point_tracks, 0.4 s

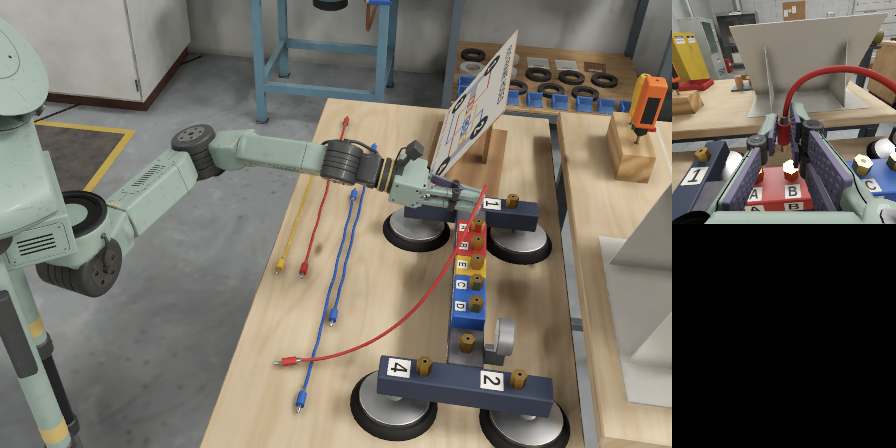R 248 -48 1324, 97 25 -3, -20 67 -72, 13. Base. Camera 1023, 1 -78 -62
0: (407.4, 179.9, 1.329)
1: (472.1, 190.7, 1.336)
2: (470.9, 202.5, 1.313)
base: (0.000, 0.000, 0.000)

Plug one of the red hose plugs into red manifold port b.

0: (410.0, 205.6, 1.346)
1: (474.8, 214.4, 1.345)
2: (474.4, 221.2, 1.330)
